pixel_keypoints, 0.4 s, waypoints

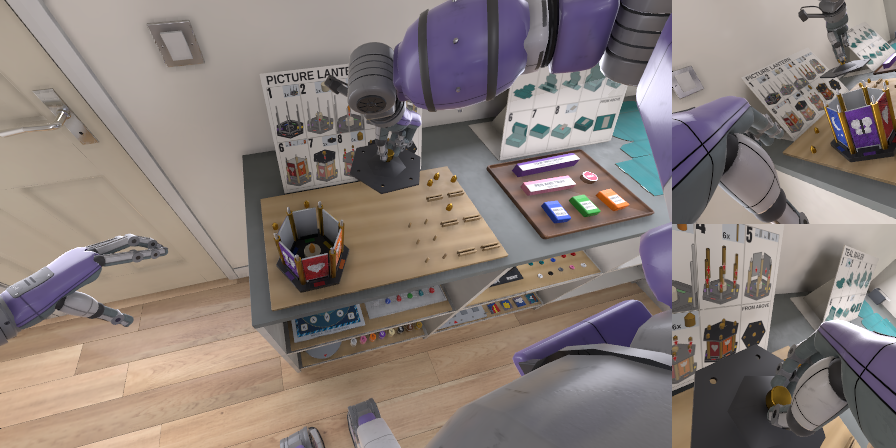R 114 -156 582, 0 57 82, 72 -56 40, 15, tips 14 32 124, 24 62 125, 6 62 125, -10 42 56. L -311 97 430, 38 29 88, -34 93 -16, 96, tips 15 12 123, 21 -106 124, 4 -106 125, -13 -107 122. Base. Head -21 55. Camera 1401, 0 -58 -82

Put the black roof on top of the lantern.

R503359349498443379506435371t503529488i497486495m500485493r500500500 L206575501 B500500500
